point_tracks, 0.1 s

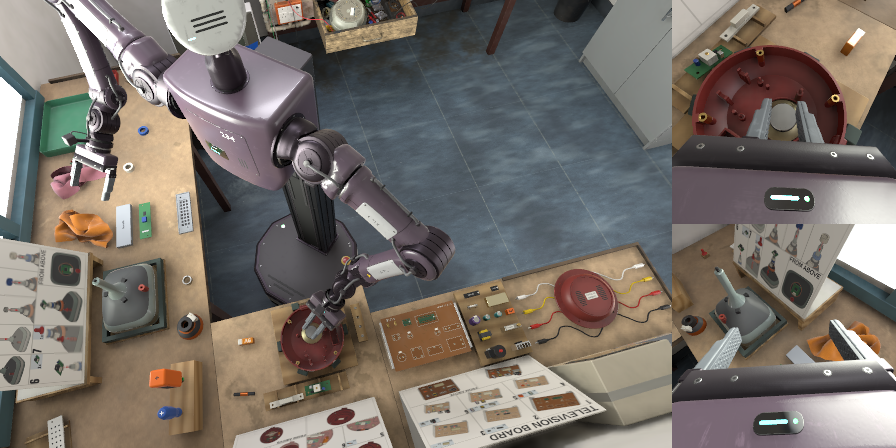R -732 -103 1124, -33 92 22, -90 -38 21, 110. L -78 328 1162, -50 76 42, -70 -64 32, 30. Base. Camera 1255, -3 -42 -91
0: (96.9, 149.6, 1.097)
1: (106.0, 196.2, 1.110)
2: (72.6, 180.5, 1.137)
10: (329.0, 303.6, 1.111)
11: (304.4, 323.6, 1.170)
12: (315.2, 335.4, 1.154)
base: (0.000, 0.000, 0.000)

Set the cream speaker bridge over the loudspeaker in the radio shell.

0: (97.0, 149.4, 1.097)
1: (106.1, 196.0, 1.110)
2: (72.7, 180.4, 1.137)
10: (325.5, 314.9, 1.078)
11: (300.7, 333.7, 1.140)
12: (309.4, 345.0, 1.125)
